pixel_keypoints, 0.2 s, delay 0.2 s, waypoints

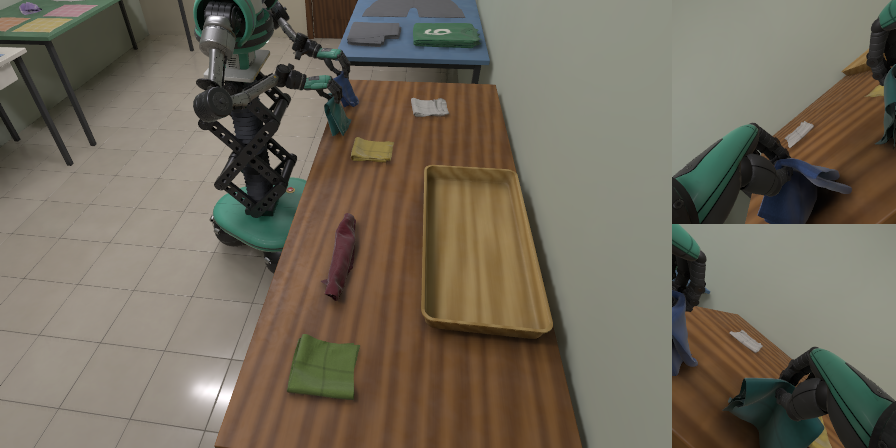R -3 -475 1722, 56 60 57, 82 -45 -34, 0, tips 16 45 121, 21 59 125, 4 58 125, -13 54 122, -27 56 109. L 32 -618 1881, 52 73 44, -80 24 56, 0, tips 15 -43 122, 21 -56 126, 4 -55 124, -13 -51 122, -27 -52 109. Base. Camera 1680, -3 -75 -66

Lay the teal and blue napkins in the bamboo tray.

R487268483504307483508302483t500510496i500490496m500496498r500501500l500501500 L498227488512269490516265491t502485494i499513495m501504498r500501500l500501500 B500500500
